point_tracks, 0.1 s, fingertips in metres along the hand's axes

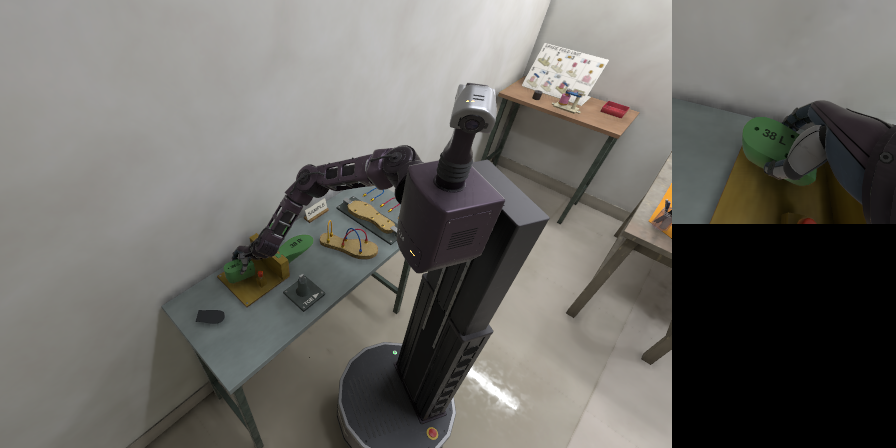R -351 153 1350, -38 80 47, -53 -60 60, 47, tips 13 11 105, 19 72 105, 5 70 105, -8 34 52, -18 33 47. Base. Camera 1939, 2 -72 -70
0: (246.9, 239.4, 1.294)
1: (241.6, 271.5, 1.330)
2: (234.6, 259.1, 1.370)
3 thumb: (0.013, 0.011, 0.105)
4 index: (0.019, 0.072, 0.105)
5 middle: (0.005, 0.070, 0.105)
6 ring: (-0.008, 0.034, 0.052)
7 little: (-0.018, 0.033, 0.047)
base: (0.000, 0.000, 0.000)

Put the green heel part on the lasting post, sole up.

0: (246.1, 236.3, 1.285)
1: (239.9, 267.4, 1.325)
2: (234.5, 257.7, 1.356)
3 thumb: (0.014, 0.039, 0.098)
4 index: (0.018, 0.058, 0.104)
5 middle: (0.005, 0.054, 0.102)
6 ring: (-0.008, 0.034, 0.050)
7 little: (-0.017, 0.033, 0.046)
